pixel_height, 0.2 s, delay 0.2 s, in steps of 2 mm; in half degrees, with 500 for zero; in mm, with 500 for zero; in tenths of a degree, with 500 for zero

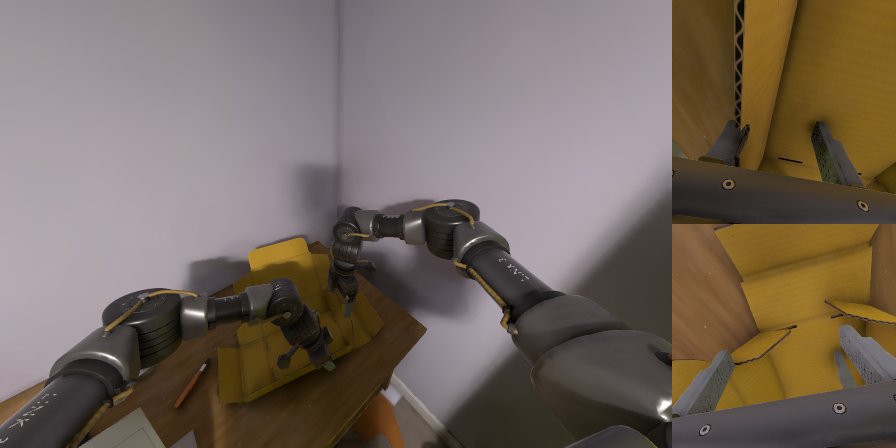R 14 622 455, -10 99 -11, 41 -6 -91, 105. L -27 692 318, 28 95 10, -41 2 91, 58. Base. Camera 1549, 0 57 82, 100 0 0

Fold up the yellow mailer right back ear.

R345311461503499501485 L325355424497501499500 B500500500
